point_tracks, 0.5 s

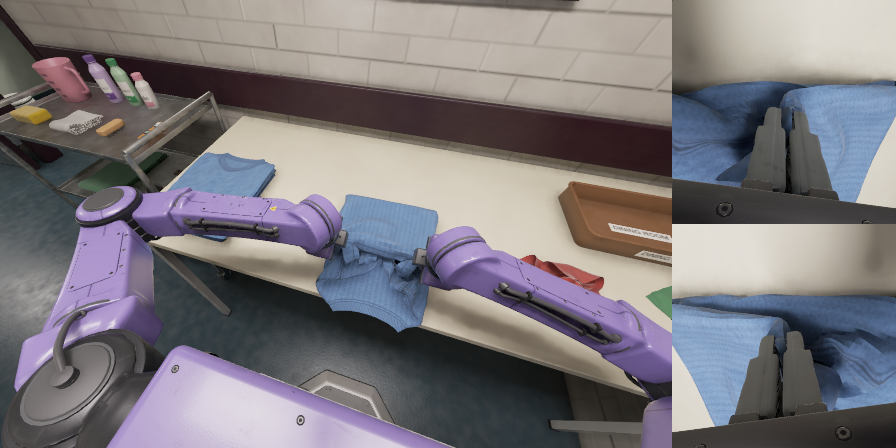R 208 92 548, 13 20 97, -26 95 -17, 8. L -10 41 589, 13 20 97, 26 -95 16, 7. Base. Head 17 52. Camera 557, 0 -62 -78
0: (441.7, 260.6, 0.432)
1: (427.2, 257.4, 0.550)
2: (424.8, 269.3, 0.546)
10: (321.9, 231.6, 0.473)
11: (332.5, 234.4, 0.592)
12: (329.6, 245.1, 0.587)
base: (0.000, 0.000, 0.000)
head: (0.299, 0.899)

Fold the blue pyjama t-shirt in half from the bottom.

0: (440.6, 265.3, 0.432)
1: (426.4, 261.3, 0.550)
2: (424.2, 272.6, 0.546)
10: (320.6, 235.8, 0.474)
11: (331.6, 238.3, 0.592)
12: (329.0, 247.9, 0.588)
